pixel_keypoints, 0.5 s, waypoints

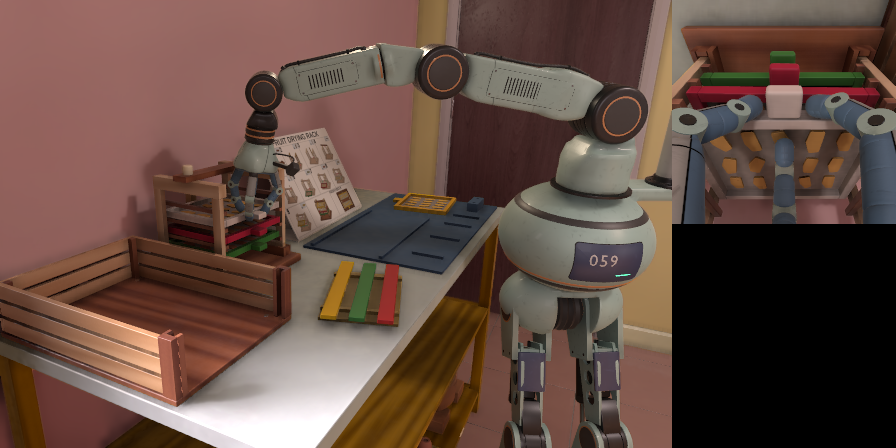R -181 -32 1108, -16 92 36, -85 6 -52, 41, tips 0 -29 147, 25 14 147, -24 14 146. Base. Camera 1253, 2 -96 -30

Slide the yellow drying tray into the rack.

R432387488440468490411470487i500500500m499500499 B501500500
